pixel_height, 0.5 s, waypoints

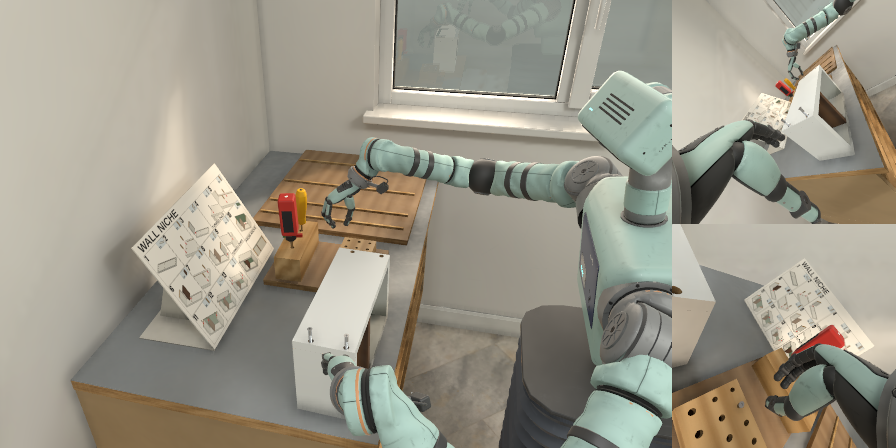R -4 736 1202, 0 100 -1, -99 0 -11, 19, tips 13 23 104, 20 56 105, 5 55 105. L -3 677 593, -9 97 24, 34 26 -90, 81, tips 12 10 103, 20 -89 104, 5 -90 106. Base. Camera 912, -1 52 85, 100 2 0

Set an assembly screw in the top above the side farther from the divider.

R339254076501501500499t500500500i500500500m500500500 L341395234t500500500i500500500m500501500 B500500500
